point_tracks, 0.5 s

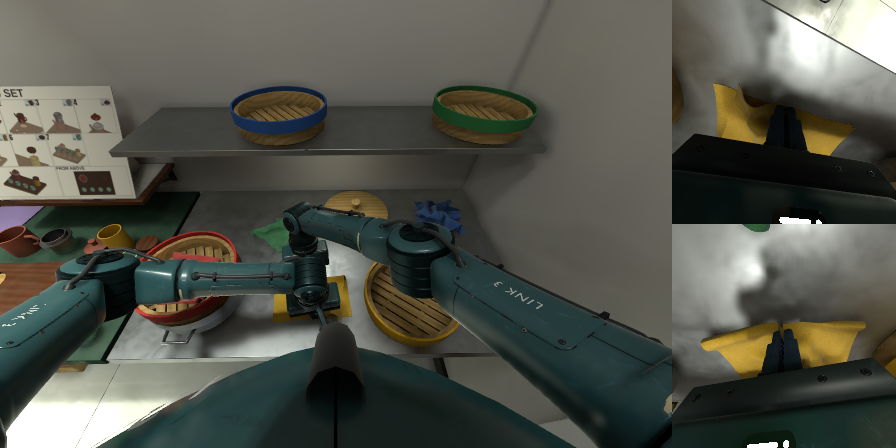R -71 158 678, 5 82 57, 98 -14 12, 3. L -50 222 616, -1 60 80, -98 14 -12, 4. Base. Head 0 46. Camera 611, 0 -70 -72
0: (303.7, 247.1, 0.609)
1: (304.6, 281.4, 0.676)
2: (313.1, 279.9, 0.679)
10: (311.8, 294.6, 0.520)
11: (310.2, 313.1, 0.615)
12: (319.6, 311.3, 0.617)
base: (0.000, 0.000, 0.000)
head: (-0.001, 0.800)

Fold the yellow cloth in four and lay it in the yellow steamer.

0: (303.7, 246.9, 0.608)
1: (304.6, 281.2, 0.675)
2: (313.1, 279.7, 0.678)
10: (311.8, 294.2, 0.518)
11: (309.8, 313.2, 0.612)
12: (319.9, 311.3, 0.615)
head: (0.002, 0.798)
